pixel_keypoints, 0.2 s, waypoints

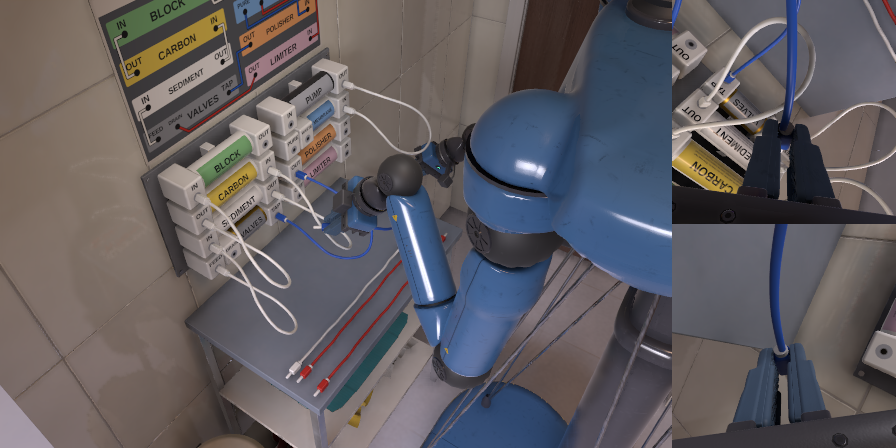R 173 -125 1515, -73 35 59, -68 -35 -64, 13. L -6 2 1142, -50 36 79, -1 91 -42, 13. Base. Camera 1831, -5 -72 -70

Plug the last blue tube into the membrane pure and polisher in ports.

R591357509550396474547389476 L511397530489429545492417538 B500500500
